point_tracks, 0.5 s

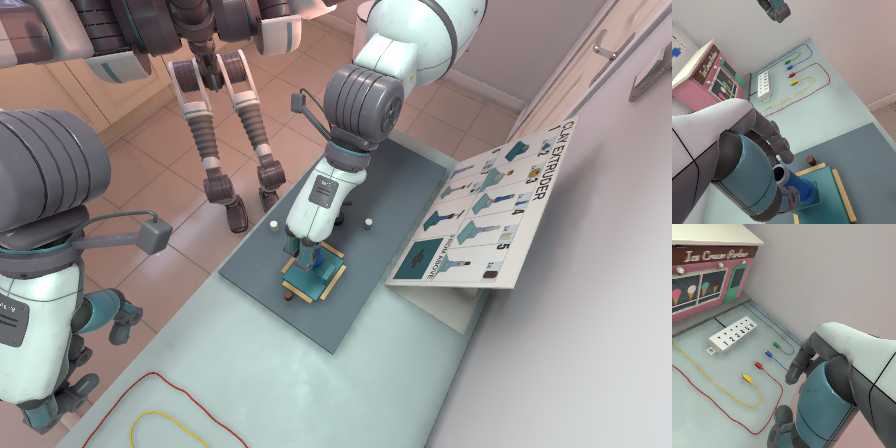R -273 161 383, -6 47 88, -38 81 -45, 18, tips 24 32 134, 26 85 135, 8 54 93. L -42 28 571, -6 46 88, 40 -80 45, 30, tips 21 -32 153, 33 -83 154, 9 -83 154. Camera 689, 6 -47 -88
0: (27.7, 343.9, 0.278)
1: (117.4, 342.2, 0.392)
2: (95.4, 373.6, 0.375)
3: (0.024, 0.032, 0.134)
4: (0.026, 0.085, 0.135)
5: (0.008, 0.054, 0.093)
10: (310.9, 204.0, 0.465)
11: (317.4, 227.4, 0.582)
12: (305.2, 250.6, 0.560)
13: (0.021, -0.032, 0.153)
14: (0.033, -0.083, 0.154)
15: (0.009, -0.083, 0.154)

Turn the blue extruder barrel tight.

0: (27.8, 344.1, 0.277)
1: (117.5, 342.4, 0.392)
2: (95.4, 374.0, 0.374)
3: (0.024, 0.031, 0.134)
4: (0.025, 0.085, 0.135)
10: (310.5, 203.8, 0.464)
11: (307.9, 226.7, 0.581)
12: (314.5, 251.8, 0.558)
